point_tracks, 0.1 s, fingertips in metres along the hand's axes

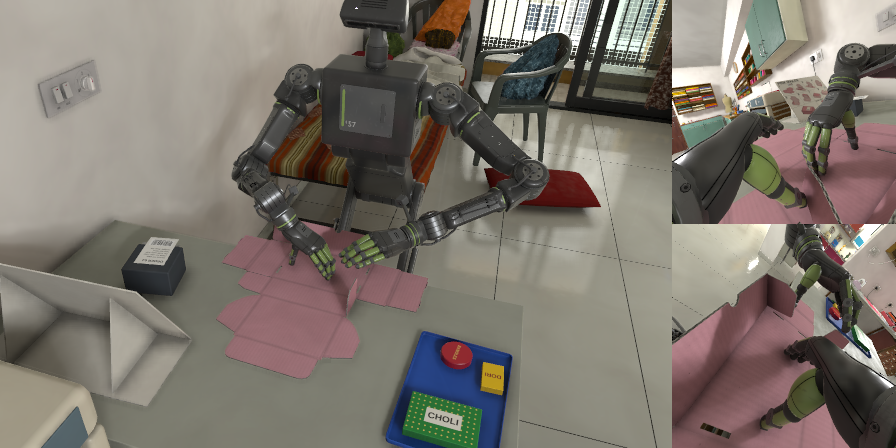R -65 113 1483, 0 85 52, 93 19 -31, 96, tips 16 -11 123, 21 104 125, 4 103 125, -12 105 122, -28 103 103. L 48 89 1417, -75 60 29, 48 19 86, 96, tips 14 12 122, 21 -105 124, 4 -106 125, -12 -107 122, -28 -103 103. Base. Camera 1703, 3 -84 -55
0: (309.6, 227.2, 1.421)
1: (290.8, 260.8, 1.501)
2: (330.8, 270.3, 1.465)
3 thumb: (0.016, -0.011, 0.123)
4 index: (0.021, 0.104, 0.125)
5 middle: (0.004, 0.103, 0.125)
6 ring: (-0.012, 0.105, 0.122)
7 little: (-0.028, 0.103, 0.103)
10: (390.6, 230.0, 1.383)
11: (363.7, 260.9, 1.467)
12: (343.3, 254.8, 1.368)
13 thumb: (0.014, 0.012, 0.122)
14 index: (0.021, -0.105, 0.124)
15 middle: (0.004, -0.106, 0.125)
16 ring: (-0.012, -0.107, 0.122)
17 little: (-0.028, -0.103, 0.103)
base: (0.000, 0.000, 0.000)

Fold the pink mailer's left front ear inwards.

0: (308.7, 230.3, 1.429)
1: (293.1, 264.0, 1.509)
2: (328.4, 272.3, 1.475)
3 thumb: (0.023, -0.004, 0.124)
5 middle: (0.003, 0.102, 0.125)
7 little: (-0.028, 0.104, 0.103)
10: (386.2, 227.9, 1.394)
11: (358.8, 258.5, 1.476)
12: (340.3, 253.9, 1.373)
13 thumb: (0.015, 0.009, 0.123)
14 index: (0.021, -0.106, 0.124)
16 ring: (-0.013, -0.107, 0.122)
17 little: (-0.028, -0.104, 0.102)
